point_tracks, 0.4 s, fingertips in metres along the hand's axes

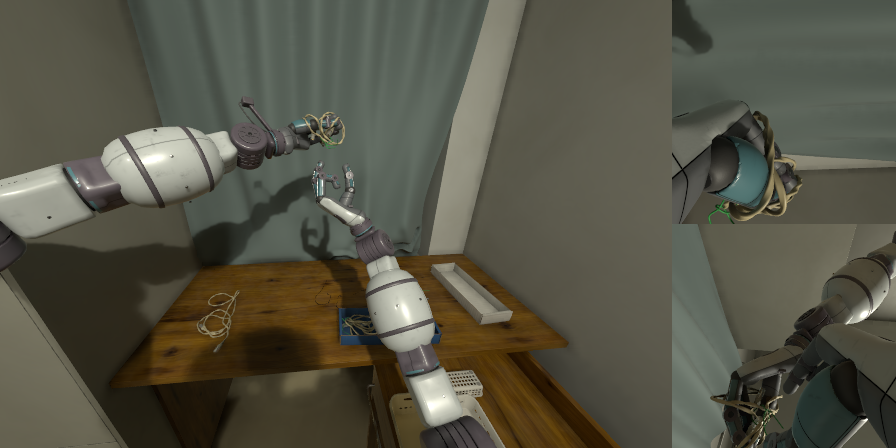R -7 -157 635, 0 -99 10, -95 -3 -31, 32, tips 21 22 153, 21 95 154, 9 54 93. L -8 -292 640, 93 -35 -6, -4 7 -100, 0, tips 16 -57 152, 30 -57 153, 5 -65 156. Base. Head 0 23. Camera 771, 0 -92 -39
0: (332.5, 209.6, 0.623)
1: (341.4, 168.7, 0.643)
2: (323.8, 166.7, 0.627)
3 thumb: (0.021, 0.022, 0.153)
4 index: (0.021, 0.095, 0.154)
5 middle: (0.009, 0.054, 0.093)
10: (293.6, 136.6, 0.648)
11: (332.1, 119.4, 0.630)
12: (332.5, 122.0, 0.650)
13 thumb: (0.016, -0.057, 0.152)
14 index: (0.030, -0.057, 0.153)
15 middle: (0.005, -0.065, 0.156)
base: (0.000, 0.000, 0.000)
head: (-0.001, 0.399)

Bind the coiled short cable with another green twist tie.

0: (332.6, 207.6, 0.611)
1: (341.8, 169.2, 0.649)
2: (326.1, 164.3, 0.622)
3 thumb: (0.021, 0.021, 0.153)
13 thumb: (0.023, -0.069, 0.149)
14 index: (0.029, -0.052, 0.151)
15 middle: (0.006, -0.057, 0.152)
